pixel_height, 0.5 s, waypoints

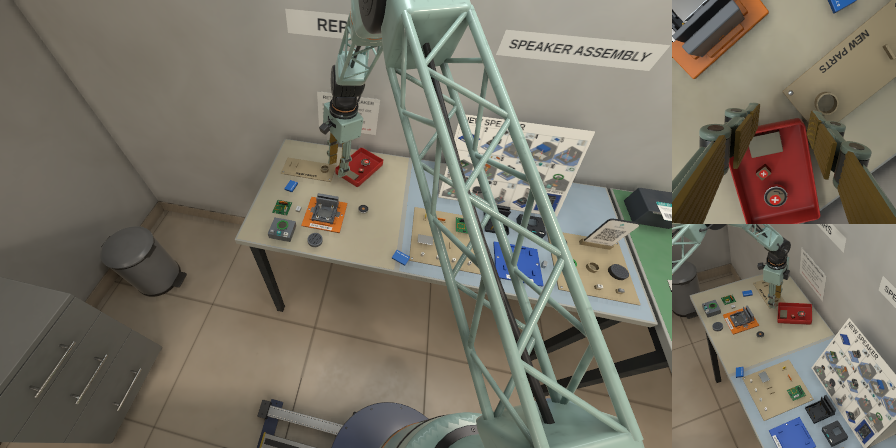R 6 822 863, -7 100 4, -50 -7 87, 62. Base. Camera 901, 0 81 58, 100 0 0

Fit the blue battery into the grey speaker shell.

R305173062496575525500
